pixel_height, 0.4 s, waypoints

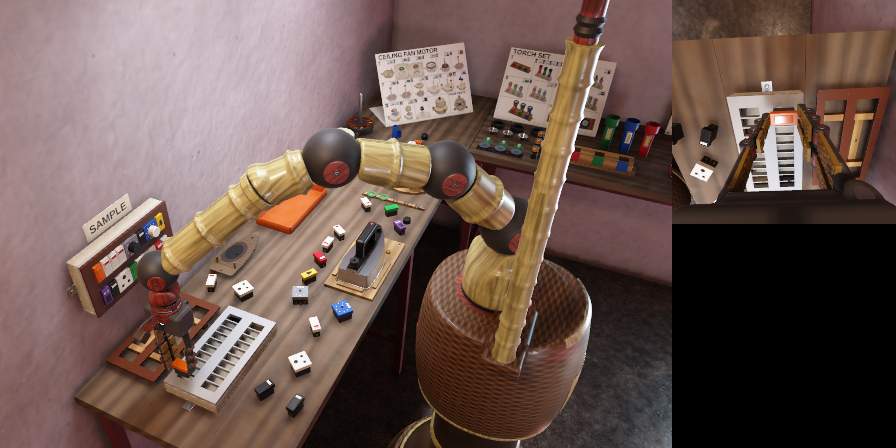R -357 1025 834, -1 100 0, -90 -1 43, 43. Base. Camera 1122, 0 61 80, 100 0 0

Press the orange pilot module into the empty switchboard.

R181362087500500500490 B500500500
